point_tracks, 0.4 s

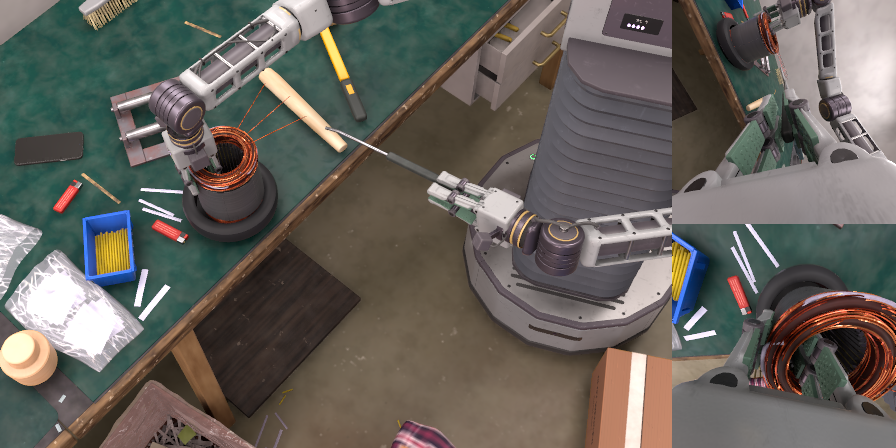R -263 -95 1766, 5 47 88, 88 -44 19, 36. L 191 -60 1606, -78 -43 46, -17 -56 -81, 12. Camera 1641, -4 -48 -87
0: (188.6, 140.7, 1.660)
1: (187.3, 180.6, 1.761)
2: (213.4, 168.2, 1.771)
10: (501.0, 217.7, 1.550)
11: (442.1, 183.6, 1.593)
12: (443.4, 194.2, 1.618)

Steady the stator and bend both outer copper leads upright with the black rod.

0: (189.1, 137.6, 1.664)
1: (187.9, 175.3, 1.766)
2: (210.8, 168.5, 1.772)
10: (494.9, 236.6, 1.530)
11: (435.3, 203.9, 1.577)
12: (436.2, 210.6, 1.594)
